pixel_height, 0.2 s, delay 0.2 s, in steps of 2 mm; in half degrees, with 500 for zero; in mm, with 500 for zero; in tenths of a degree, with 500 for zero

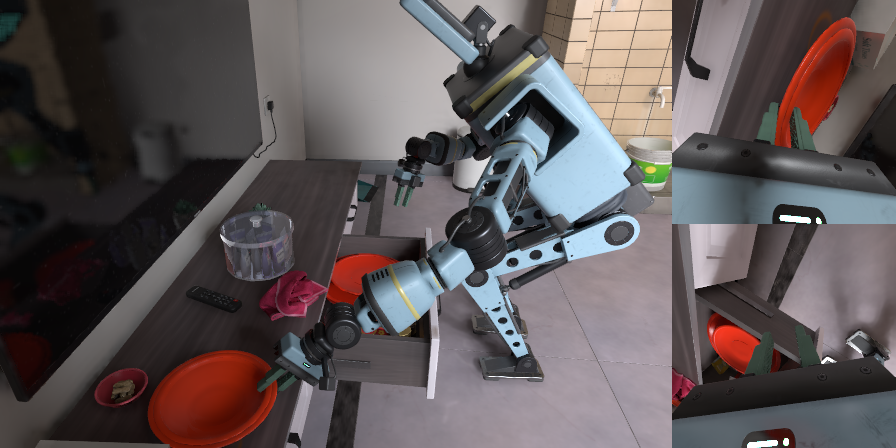R 220 725 1560, -28 94 -18, 80 33 50, 32. L -159 731 694, -75 65 -13, -64 -76 -12, 18. Base. Camera 1182, -1 46 89, 100 3 0

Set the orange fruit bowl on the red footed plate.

R400202229500500500500 L265379236498500508482 B500500500
